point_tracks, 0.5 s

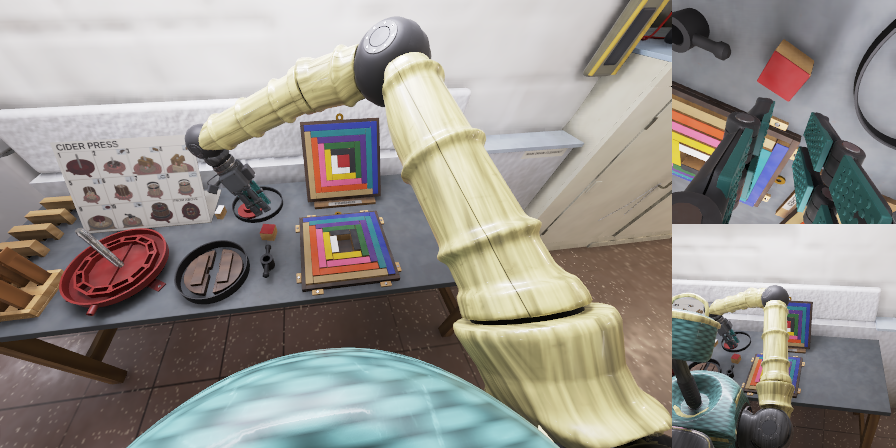R -237 -60 754, 41 64 64, -19 -63 75, 28. Base. Camera 1346, 0 -68 -73
0: (233.8, 174.8, 0.677)
1: (259.5, 208.6, 0.736)
2: (260.2, 200.0, 0.772)
base: (0.000, 0.000, 0.000)

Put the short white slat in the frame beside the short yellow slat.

0: (212.9, 177.6, 0.675)
1: (246.6, 203.6, 0.753)
2: (242.3, 196.2, 0.783)
